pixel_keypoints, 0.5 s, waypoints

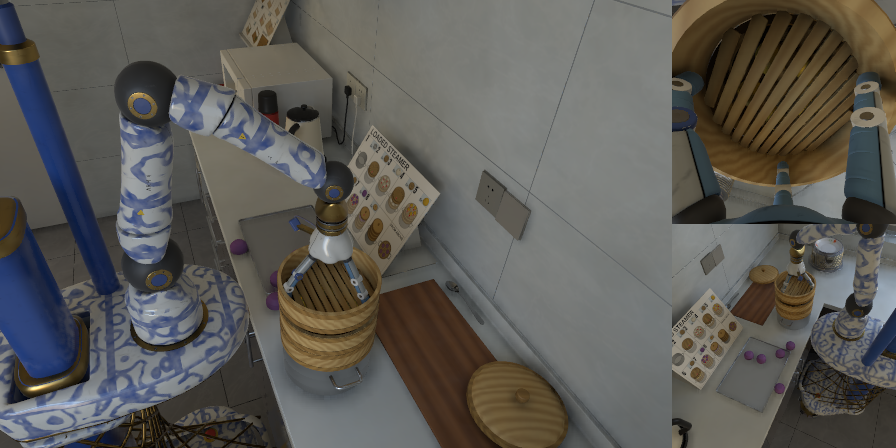R -12 123 990, -3 78 62, 90 -25 36, 142, tips 0 -94 138, 79 45 144, -79 44 144. Base. Camera 968, 3 -78 -62

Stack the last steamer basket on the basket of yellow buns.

R494530510458612511528577509t500482487i515510478m483513476 B500500500
